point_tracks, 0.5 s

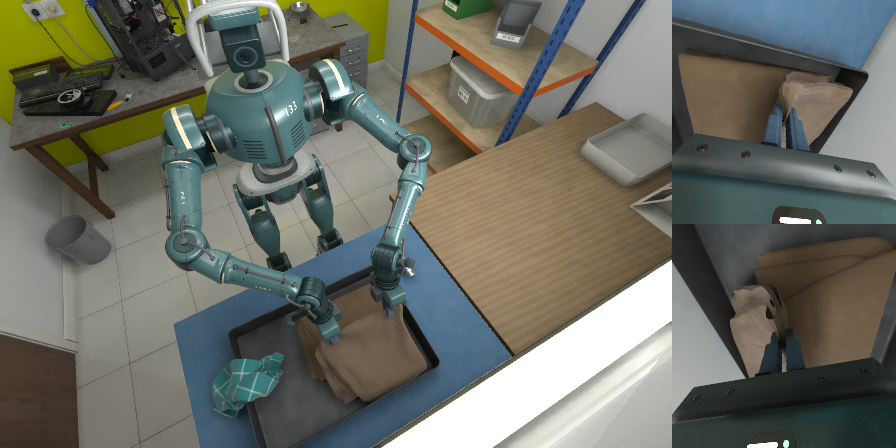R -7 315 867, 25 74 63, -41 -51 76, 7. L 151 249 899, 13 80 59, 40 50 -76, 7. Base. Camera 1021, -4 -54 -84
0: (320.4, 312.7, 0.792)
1: (334.6, 340.7, 0.857)
2: (330.7, 333.0, 0.878)
10: (386.3, 281.0, 0.828)
11: (390.1, 313.2, 0.889)
12: (385.0, 306.4, 0.909)
base: (0.000, 0.000, 0.000)

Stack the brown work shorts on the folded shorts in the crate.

0: (317.0, 307.9, 0.818)
1: (329.8, 333.0, 0.891)
2: (326.2, 325.7, 0.909)
10: (381.1, 277.2, 0.855)
11: (383.7, 306.8, 0.922)
12: (379.1, 300.3, 0.941)
